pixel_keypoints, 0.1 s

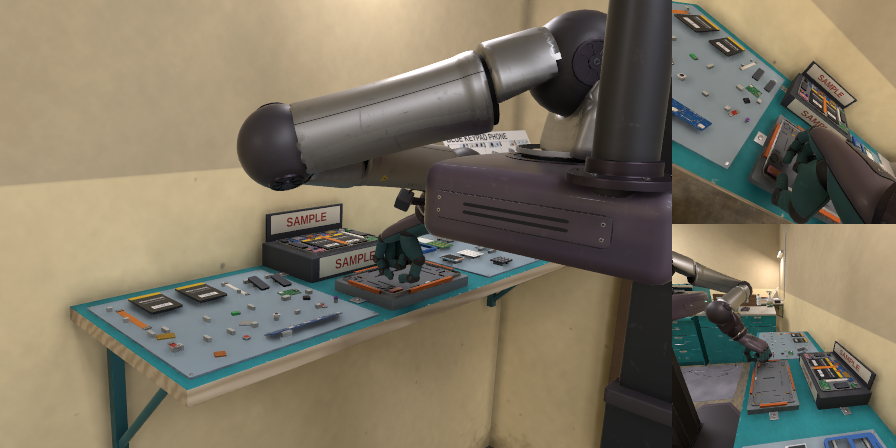R 107 103 1057, -2 98 21, -65 -18 74, 6, tips 17 32 106, 18 62 108, 7 43 74, -10 40 66, -22 39 59. Base. Camera 355, 3 -98 -21

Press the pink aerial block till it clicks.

R563485501566588499553581502t500500500i500499500m500500501r500500499l501500499 B500500500
